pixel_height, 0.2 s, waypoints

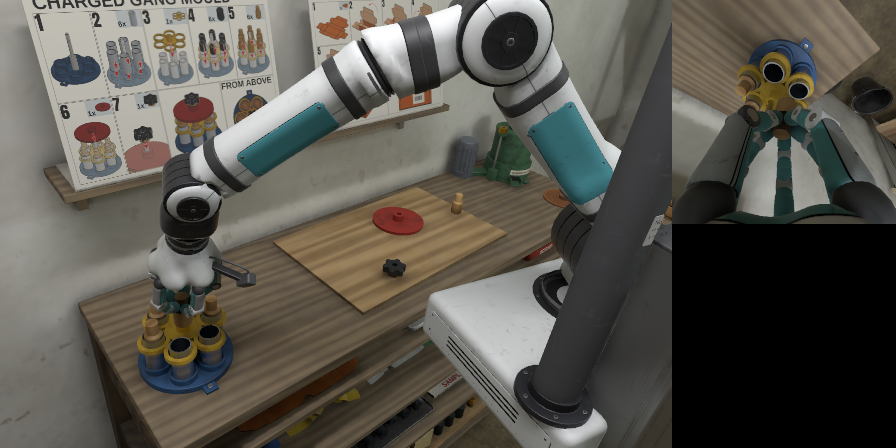R -214 543 632, -20 95 24, -92 -10 -37, 16, tips 0 -16 147, 14 -5 147, 9 12 146, -9 14 148, -17 -6 148. Base. Camera 723, 4 52 86, 100 -7 0

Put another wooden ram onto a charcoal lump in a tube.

R175314156501500502485t500511494i491502496m492492494r506484492l515507492 B500499500
